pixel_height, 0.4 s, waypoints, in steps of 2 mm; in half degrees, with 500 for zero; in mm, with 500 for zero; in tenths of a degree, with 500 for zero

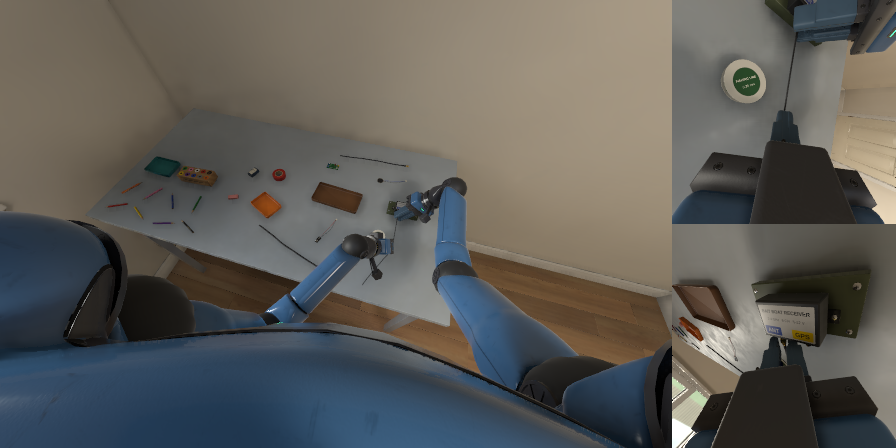R 247 753 479, -57 82 8, 79 57 -24, 13. L 193 747 344, 62 71 33, 78 -57 -24, 0. Base. Camera 1590, 0 86 51, 100 0 0

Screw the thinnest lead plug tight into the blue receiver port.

R398215419493500475510 L389246422500500500501 B500500500
